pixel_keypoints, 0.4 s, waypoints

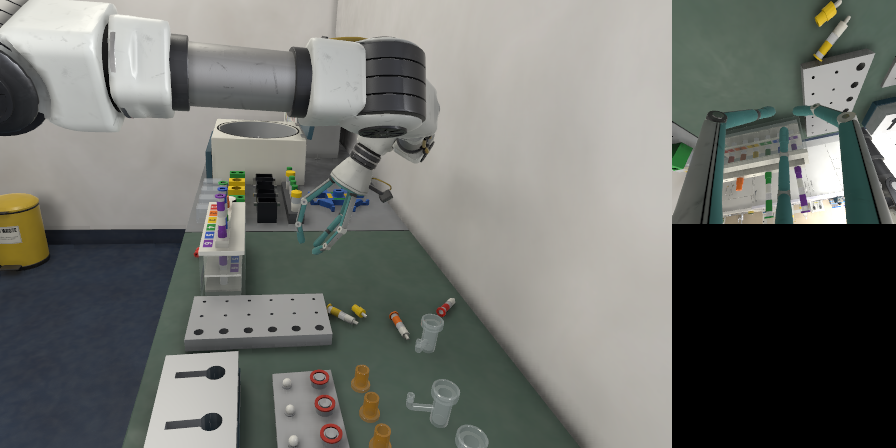R -51 42 940, -51 82 26, -44 1 -90, 32, tips 0 -22 199, 19 11 200, -19 11 200. Base. Camera 541, 8 -91 -40

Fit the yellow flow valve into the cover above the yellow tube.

R517483461504558463510572467t500501500i500500500m500499500 B500500500
